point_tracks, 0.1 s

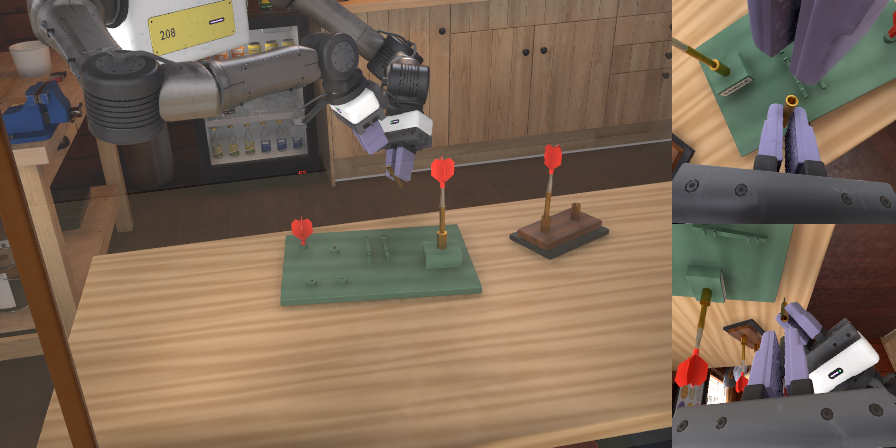R 64 -141 1185, 44 70 57, -40 -42 82, 7. L 112 -92 1244, -12 96 -25, -77 7 64, 7. Base. Camera 620, -6 -89 -46
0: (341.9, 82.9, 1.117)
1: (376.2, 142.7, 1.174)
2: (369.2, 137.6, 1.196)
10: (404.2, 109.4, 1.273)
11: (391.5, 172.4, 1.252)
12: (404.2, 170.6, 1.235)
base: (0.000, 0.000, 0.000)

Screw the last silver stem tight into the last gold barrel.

0: (347.8, 80.9, 1.125)
1: (381.5, 140.2, 1.183)
2: (374.0, 135.4, 1.205)
10: (408.2, 106.4, 1.281)
11: (394.2, 167.3, 1.254)
12: (404.0, 166.4, 1.242)
